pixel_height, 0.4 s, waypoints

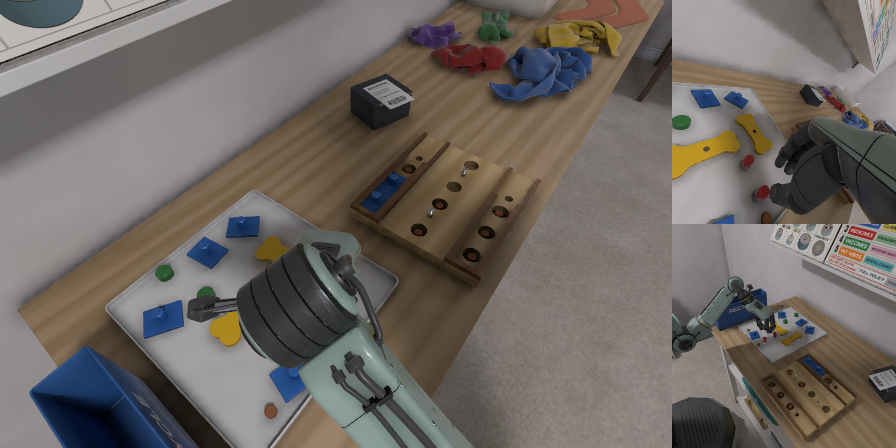R -39 469 245, -1 100 1, 14 -1 99, 24, tips 19 35 149, 30 78 150, 9 78 150, -13 49 80. Base. Camera 573, -2 78 63, 100 3 0

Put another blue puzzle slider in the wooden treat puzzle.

R289355085500497500501t500500500i500500500m500500500r500500500 B500500500
